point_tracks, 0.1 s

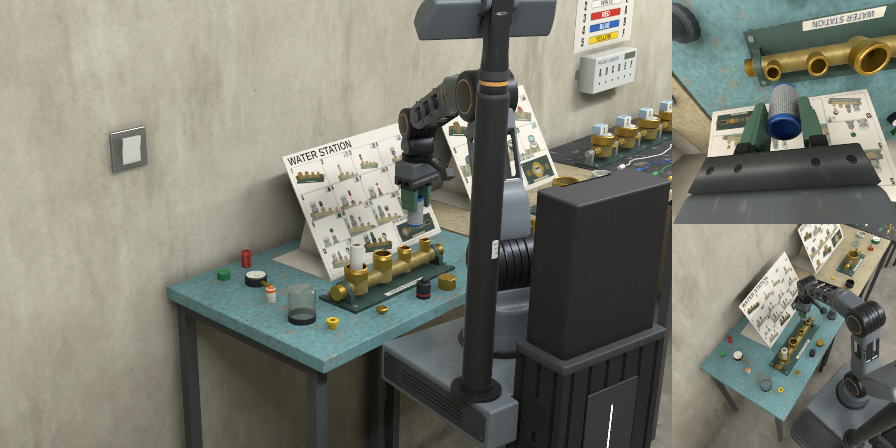R 182 -48 2213, 0 94 35, -67 26 -69, 35. Camera 885, 0 -94 -35
0: (416.3, 151.2, 2.171)
1: (422.3, 198.8, 2.232)
2: (407.4, 204.8, 2.194)

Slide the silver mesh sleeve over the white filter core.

0: (402.9, 151.0, 2.129)
1: (408.2, 200.1, 2.188)
2: (394.3, 205.3, 2.153)
